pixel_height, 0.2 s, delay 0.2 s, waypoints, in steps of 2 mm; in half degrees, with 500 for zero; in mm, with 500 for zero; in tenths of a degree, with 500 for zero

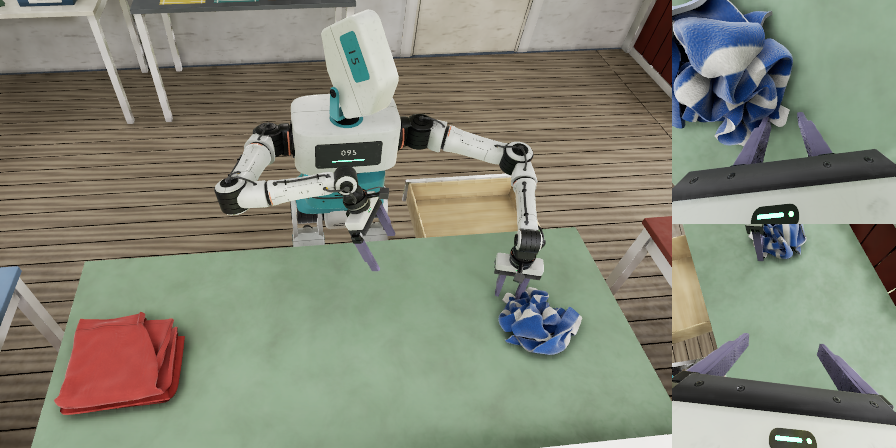R 149 1115 880, 43 88 -18, -38 0 -92, 128. L 556 1301 857, 5 100 0, -98 5 21, 50. Base. Camera 2125, 1 75 66, 100 -1 0

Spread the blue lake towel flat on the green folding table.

R382248505500501501500 L506293409500499500500 B500500500
